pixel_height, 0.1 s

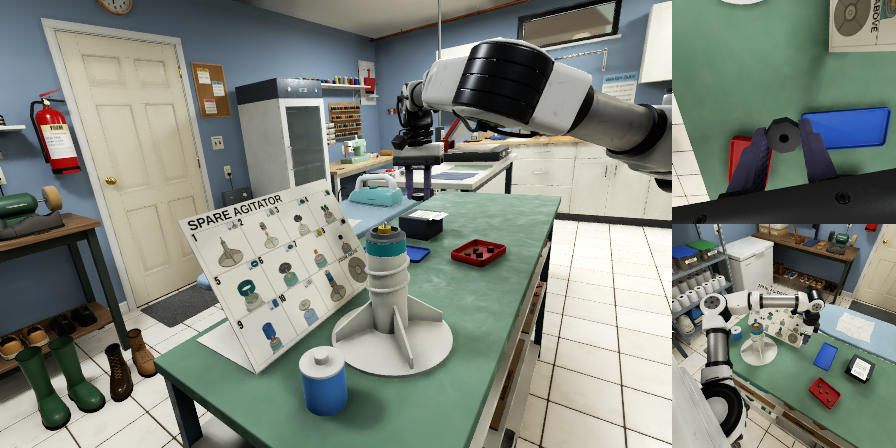R 187 182 801, -1 100 0, -88 -1 47, 29. Base. Camera 403, -3 29 96, 100 9 0

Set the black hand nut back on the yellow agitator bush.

R414181258500490500495 B500500500
